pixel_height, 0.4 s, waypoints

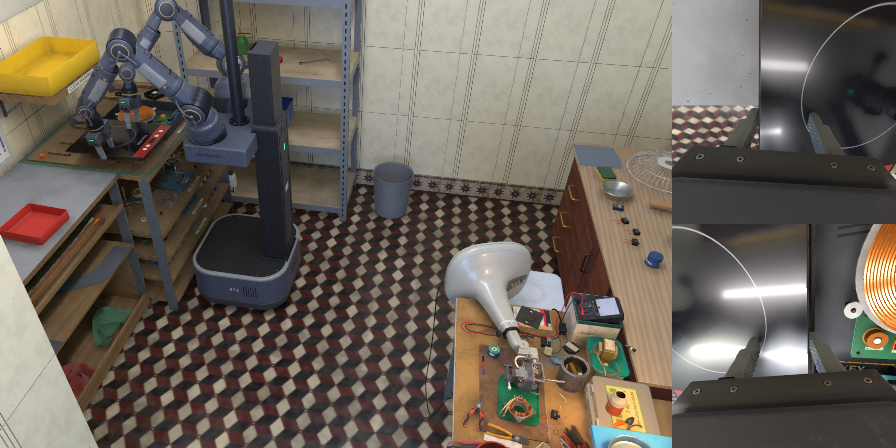R -880 1212 2238, -4 97 -22, 18 22 96, 62. L -922 1212 2014, 5 97 22, 17 -23 96, 62. Base. Camera 1316, 0 62 79, 100 -1 0

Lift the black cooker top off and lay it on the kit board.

R131137061498500501498 L107163061502500500499 B500500500
